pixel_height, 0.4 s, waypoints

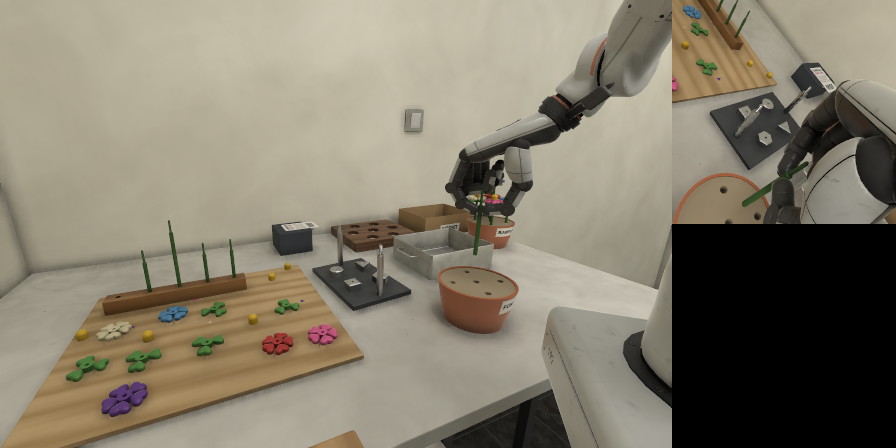R 269 148 568, -8 100 6, -81 -9 58, 0, tips 24 53 154, 26 78 157, 9 64 91, -15 59 81, -31 59 74. Base. Camera 365, 0 27 96, 100 1 0

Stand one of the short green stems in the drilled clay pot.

R506225196499500498501t501503499i500497498m500500500r500500500l501499501 B500500500
